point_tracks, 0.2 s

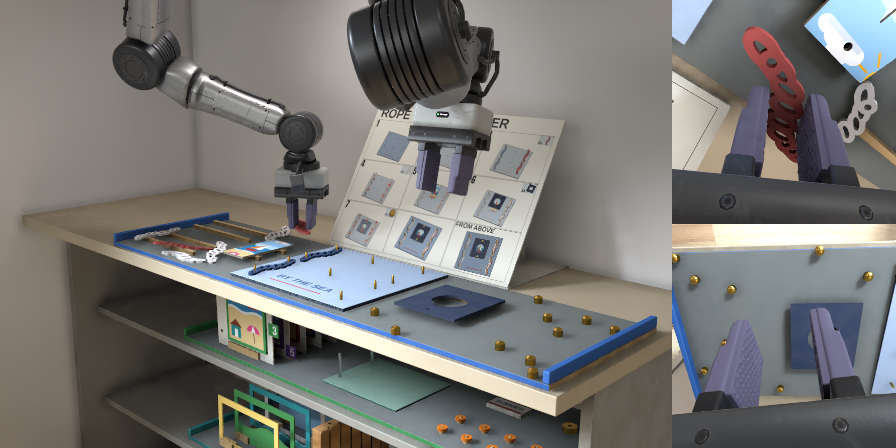R 140 -53 1108, -15 99 1, -80 -13 58, 36. L -65 -5 1626, 0 97 23, -98 -5 22, 23. Base. Camera 415, 0 -97 -22
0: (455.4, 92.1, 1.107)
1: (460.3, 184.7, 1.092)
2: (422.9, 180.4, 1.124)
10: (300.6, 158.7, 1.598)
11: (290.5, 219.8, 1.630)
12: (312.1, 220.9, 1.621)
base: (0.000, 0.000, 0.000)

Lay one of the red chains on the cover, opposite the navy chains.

0: (455.5, 92.2, 1.107)
1: (460.4, 184.8, 1.092)
2: (423.0, 180.4, 1.124)
10: (320.1, 162.9, 1.548)
11: (315.6, 225.9, 1.579)
12: (325.3, 226.9, 1.571)
